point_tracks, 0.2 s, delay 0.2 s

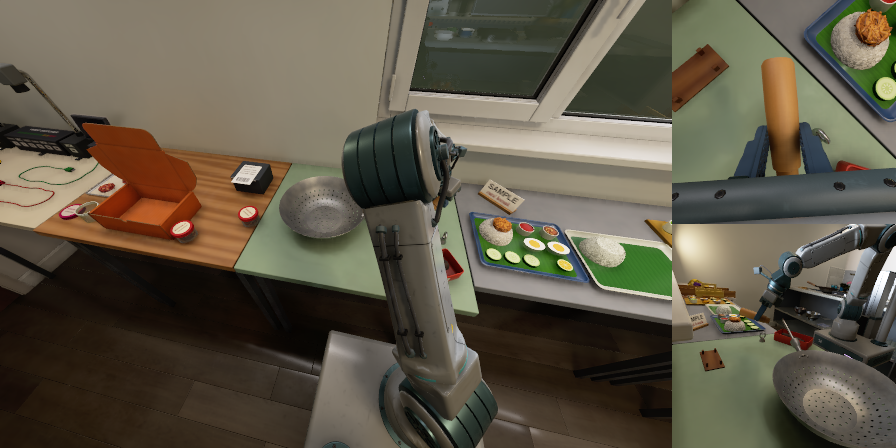R 334 -76 724, 41 43 80, 62 51 -59, 30. Base. Camera 635, 0 -66 -75
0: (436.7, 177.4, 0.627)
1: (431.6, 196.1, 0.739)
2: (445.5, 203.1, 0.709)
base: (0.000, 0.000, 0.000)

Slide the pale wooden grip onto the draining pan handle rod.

0: (431.4, 183.3, 0.581)
1: (444.1, 200.5, 0.669)
2: (447.3, 211.5, 0.647)
